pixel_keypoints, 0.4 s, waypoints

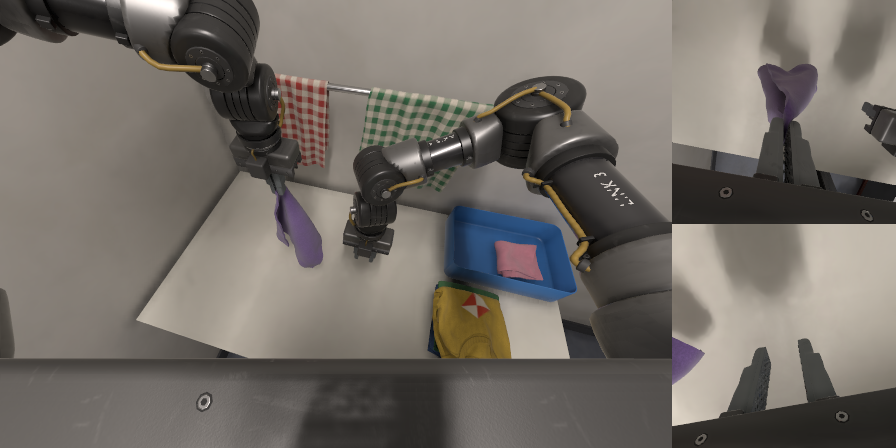R 76 84 662, 0 56 83, 96 23 -16, 28. L -122 -77 523, 1 51 86, 96 23 -14, 4. Base. Head 0 56. Camera 757, 0 -56 -83

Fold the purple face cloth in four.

R532510500 L429378492447446494440444493 B500500500
